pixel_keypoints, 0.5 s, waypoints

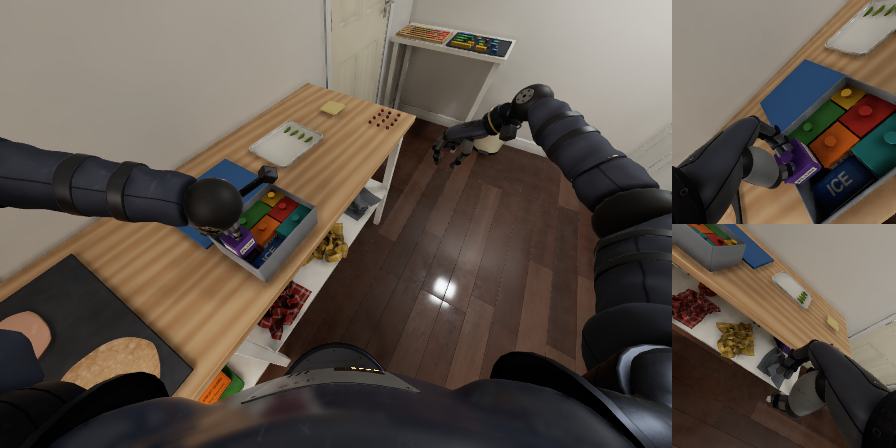R 332 -189 677, -1 58 81, -85 -44 30, 26, tips 15 26 124, 23 67 126, 7 68 125, -10 41 66, -22 39 59. L -235 20 514, 1 57 82, 75 54 -38, 14, tips 15 -35 124, 24 -64 125, 6 -63 125, -10 -42 56, -22 -41 51. Base. Camera 571, 0 -57 -82

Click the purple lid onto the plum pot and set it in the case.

R627350500t500499501i500500500m500500500r500500500l500500499 L376467524402520525397513514t501493498i499504499m500504498r500500500l501500501 B500500500
